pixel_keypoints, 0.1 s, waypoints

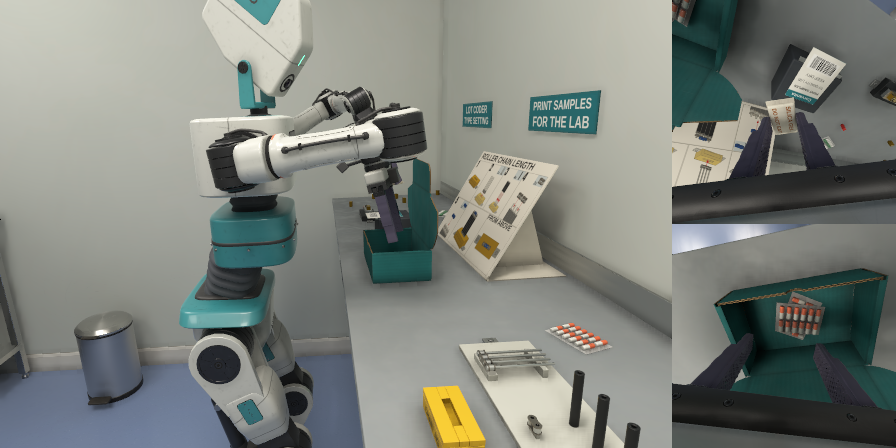R 149 21 1062, 28 95 17, 28 -25 93, 88. L 169 -137 1273, 43 77 47, -57 -17 80, 36. Base. Camera 389, -4 -97 -24

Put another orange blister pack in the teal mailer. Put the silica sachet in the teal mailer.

R551442445558522439570506441 L536388459546439459557441464 B500500500
